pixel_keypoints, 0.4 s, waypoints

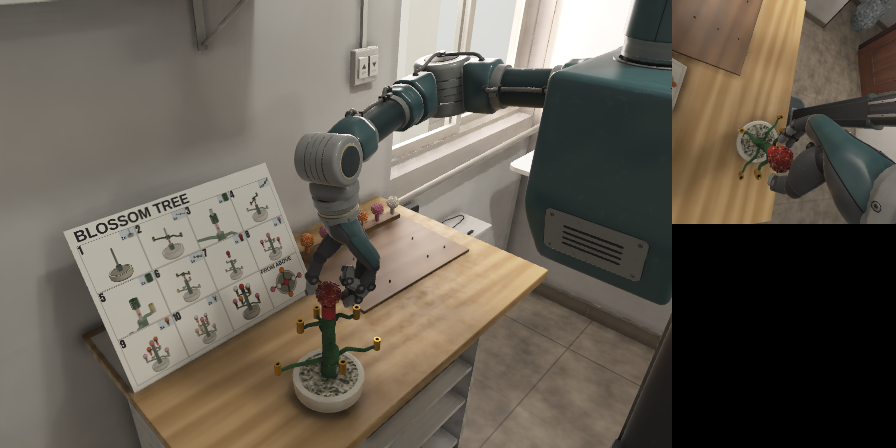R -9 106 793, -42 87 25, 84 27 47, 49, tips 15 15 124, 24 78 125, 7 79 125, -10 40 66, -22 39 59. Camera 703, 1 -87 -50

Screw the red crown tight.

R526499498479594504506604493t500509500i500491501m500491500r500500500l501501499
